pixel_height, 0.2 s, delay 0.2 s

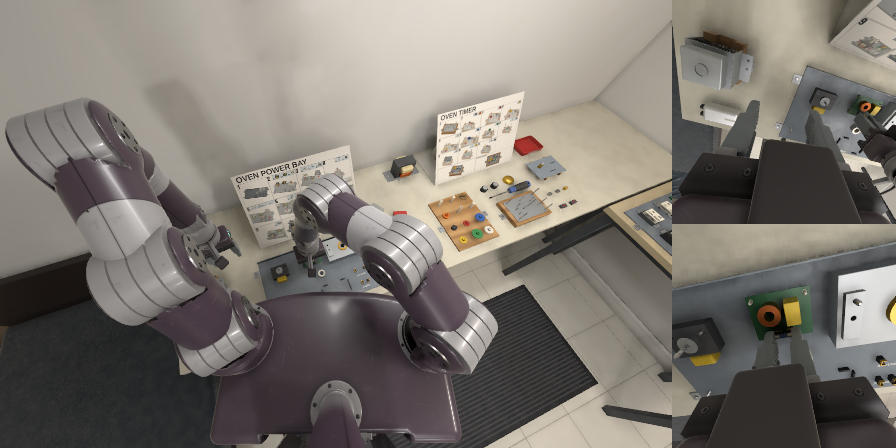R -87 859 321, 0 100 0, 93 0 36, 19. L -326 696 275, 0 100 1, 88 0 48, 59. Base. Camera 903, 0 87 48, 100 0 0

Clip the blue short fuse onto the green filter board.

R311260042500500500481 L225255208500500500500 B500500500
